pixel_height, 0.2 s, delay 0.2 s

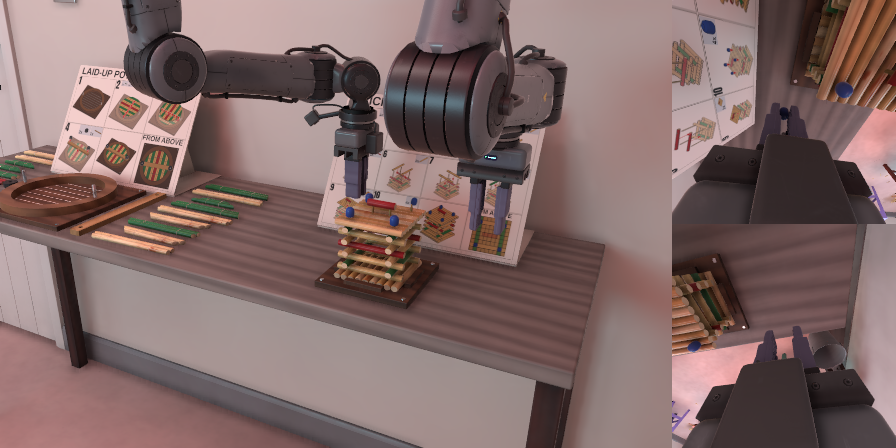R 233 345 865, 0 100 0, 89 0 -46, 26. L 42 379 1114, 0 100 0, -46 0 -89, 14. Base. Camera 501, 0 38 93, 100 -1 0

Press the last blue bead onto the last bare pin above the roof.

R486221157 L396183155500500500487 B500500500
